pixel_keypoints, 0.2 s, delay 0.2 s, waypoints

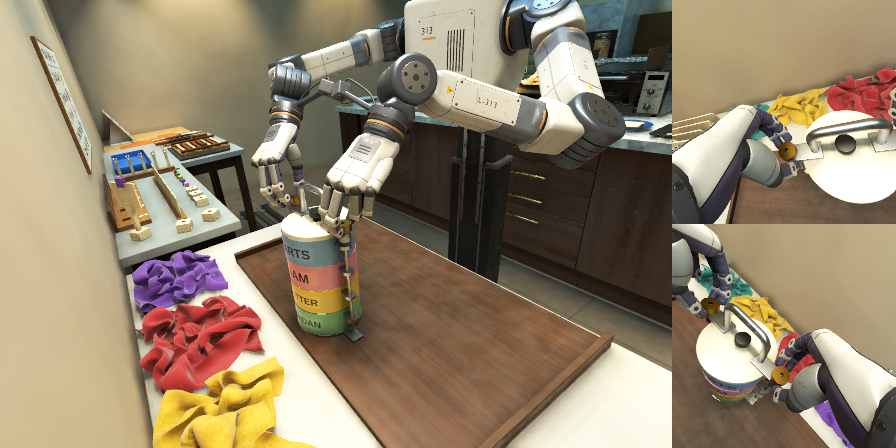R -84 -52 682, 27 91 31, -56 41 -71, 26, tips 13 26 124, 23 67 125, 5 67 125, -10 41 57, -22 41 52. L 13 -3 557, -7 84 55, 60 -40 69, 26, tips 17 -27 124, 23 -69 126, 6 -66 124, -9 -42 56, -22 -42 51. Base. Camera 488, -10 -90 -43

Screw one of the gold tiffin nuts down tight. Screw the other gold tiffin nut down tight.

R434367497462451505448466494t502499500i500500500m500500500r500499506l501498503 L515387503514487505500508493t500500500i500500500m500501500r499501500l500501500 B500500500
